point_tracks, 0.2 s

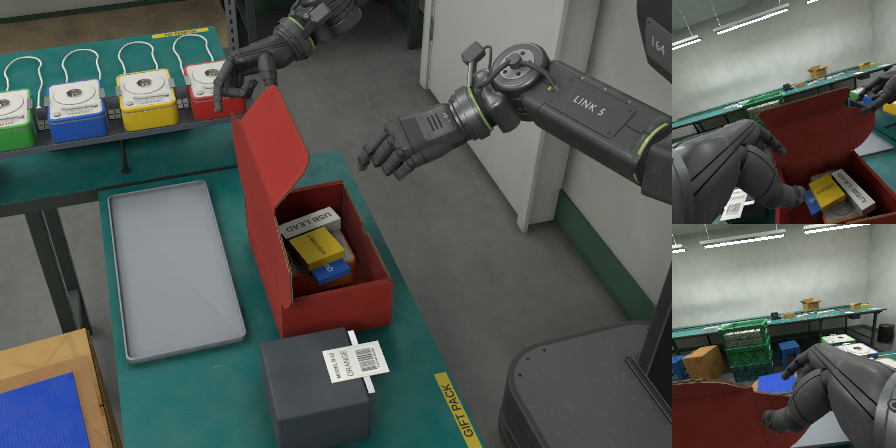R -133 -160 1166, -17 97 -18, -98 -18 -1, 29, tips 13 11 105, 13 68 105, 5 37 62, -8 33 55, -18 33 50. L 59 -78 1050, -42 47 78, 84 -13 53, 29, tips 13 -11 105, 12 -68 106, 5 -36 62, -8 -34 55, -18 -33 50. Base. Camera 852, -1 -76 -65
0: (255.7, 26.9, 1.187)
1: (256.6, 110.5, 1.166)
2: (221.7, 104.1, 1.165)
3: (0.013, 0.011, 0.105)
4: (0.013, 0.068, 0.105)
5: (0.005, 0.037, 0.062)
6: (-0.008, 0.033, 0.055)
7: (-0.018, 0.033, 0.050)
10: (431.3, 105.2, 0.956)
11: (397.7, 159.0, 1.062)
12: (366.3, 162.4, 1.037)
13: (0.013, -0.011, 0.105)
14: (0.012, -0.068, 0.106)
15: (0.005, -0.036, 0.062)
16: (-0.008, -0.034, 0.055)
17: (-0.018, -0.033, 0.050)
base: (0.000, 0.000, 0.000)

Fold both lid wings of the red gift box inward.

0: (255.1, 30.2, 1.205)
1: (256.6, 111.5, 1.180)
2: (222.1, 106.2, 1.183)
3: (0.012, 0.011, 0.105)
6: (-0.009, 0.034, 0.056)
10: (431.3, 160.4, 0.904)
11: (389.9, 193.6, 1.017)
12: (358.4, 203.0, 0.990)
13: (0.013, -0.012, 0.105)
14: (0.013, -0.067, 0.106)
16: (-0.009, -0.034, 0.055)
17: (-0.018, -0.034, 0.050)
